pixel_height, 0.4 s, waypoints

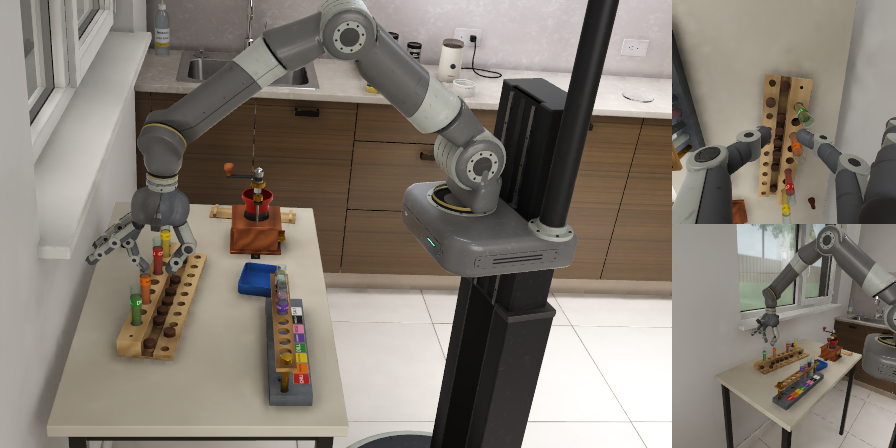R -289 869 1464, -6 100 0, -100 -6 -4, 32, tips 0 -29 175, 30 124 157, 0 26 178, -30 125 157. Base. Camera 1059, 4 45 89, 100 -9 0

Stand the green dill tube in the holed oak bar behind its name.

R135275158500501501501t500500500i500500500m500500500r500500501 B500500500
